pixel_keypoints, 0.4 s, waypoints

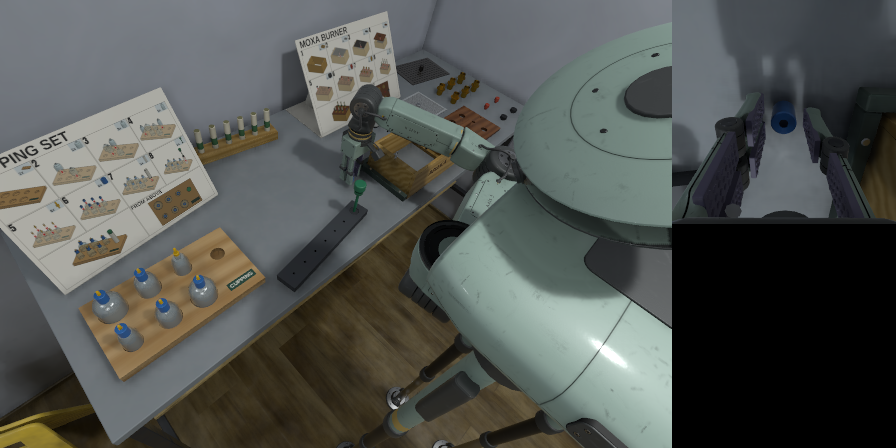R 47 -152 1090, -11 60 79, 69 -52 50, 33. Base. Camera 1610, 11 -61 -79

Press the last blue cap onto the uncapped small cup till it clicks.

R521380505509431505520420505 B500500500
